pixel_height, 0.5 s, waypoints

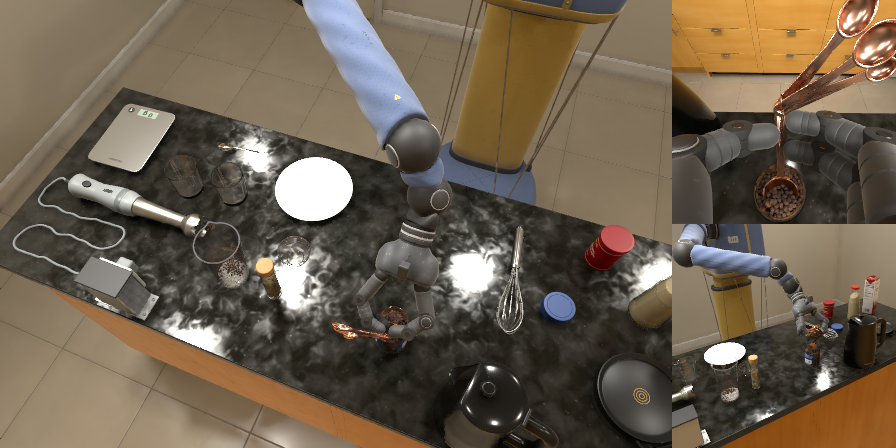R 57 864 280, -29 63 -72, -91 4 41, 4, tips 0 -16 160, 15 10 160, -15 10 161. Camera 1032, -3 86 51, 100 4 0

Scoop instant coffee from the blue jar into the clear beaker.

R385329202499500501496t500503498i500497499m500498498
